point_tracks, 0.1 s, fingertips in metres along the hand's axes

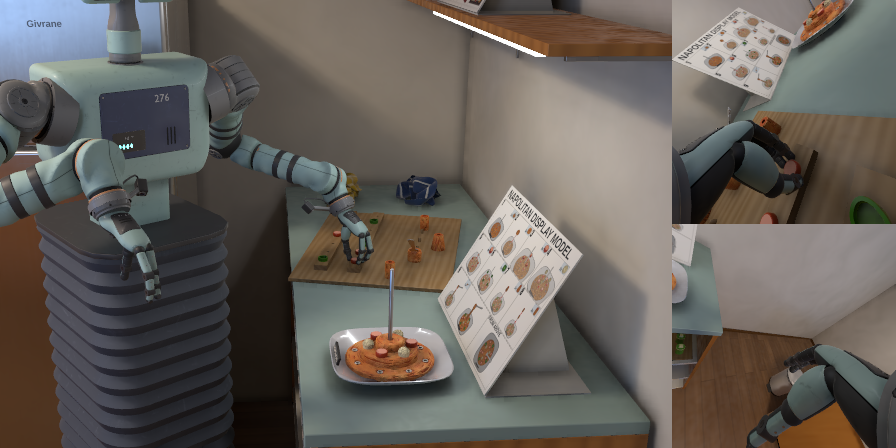R -306 93 1296, 0 95 32, 64 25 -73, 81, tips 13 -10 103, 18 89 104, 3 90 105. L 47 82 2008, 0 95 32, -78 -20 59, 18, tips 12 -22 105, 18 -52 106, 3 -52 106. Base. Camera 752, 0 -95 -32
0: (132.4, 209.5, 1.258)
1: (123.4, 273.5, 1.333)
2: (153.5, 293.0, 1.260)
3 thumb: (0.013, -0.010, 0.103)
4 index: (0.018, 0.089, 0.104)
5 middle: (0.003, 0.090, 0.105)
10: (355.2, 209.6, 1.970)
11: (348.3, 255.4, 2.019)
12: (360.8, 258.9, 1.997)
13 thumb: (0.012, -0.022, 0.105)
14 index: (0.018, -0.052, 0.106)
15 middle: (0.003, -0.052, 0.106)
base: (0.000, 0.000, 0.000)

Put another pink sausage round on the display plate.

0: (132.6, 209.3, 1.258)
1: (123.5, 273.4, 1.333)
2: (153.6, 292.9, 1.260)
10: (355.1, 209.9, 1.971)
11: (350.7, 256.3, 2.015)
12: (358.0, 258.4, 2.002)
13 thumb: (0.013, -0.030, 0.103)
14 index: (0.017, -0.048, 0.104)
15 middle: (0.003, -0.053, 0.105)
